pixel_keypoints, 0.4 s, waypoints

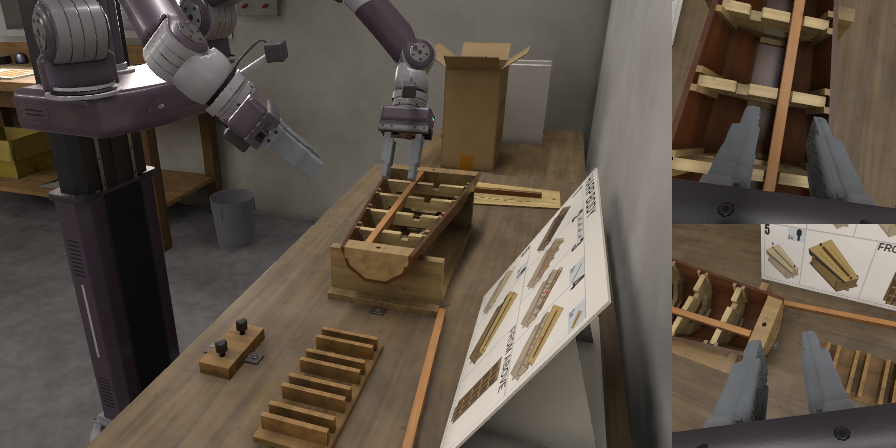R -37 -87 794, 74 59 34, 11 38 -92, 30. L 118 -96 1067, -16 98 -10, -93 -12 33, 40. Base. Camera 516, -2 -92 -40

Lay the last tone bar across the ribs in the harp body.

R406322499471398500474414500 L571331501546420500577425501 B501501497
